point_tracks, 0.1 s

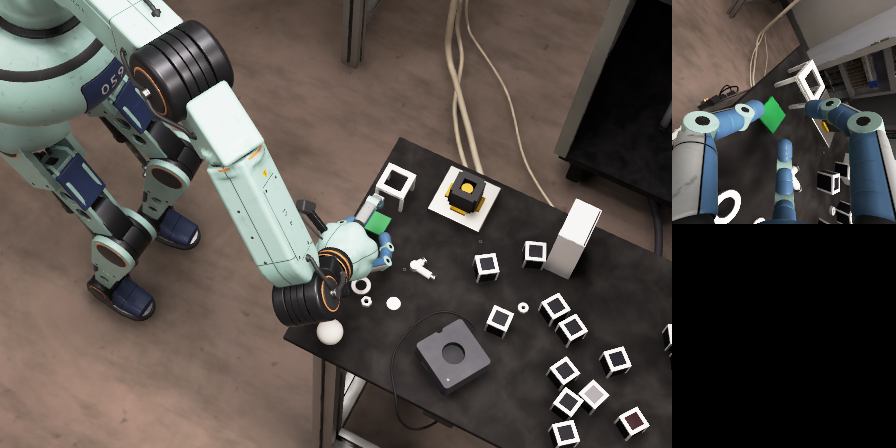R 52 -2 1726, 36 -40 84, 91 -3 -41, 48, tips 0 -31 147, 28 16 147, -27 16 146. Base. Camera 1594, 2 -45 -90
0: (341.0, 255.1, 1.625)
1: (348.9, 222.2, 1.740)
2: (389.4, 221.1, 1.712)
3: (0.000, -0.031, 0.147)
4: (0.028, 0.016, 0.147)
5: (-0.027, 0.016, 0.146)
base: (0.000, 0.000, 0.000)

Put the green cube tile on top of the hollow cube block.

0: (345.7, 252.8, 1.640)
1: (353.1, 220.2, 1.754)
2: (393.5, 218.8, 1.727)
5: (-0.028, 0.017, 0.147)
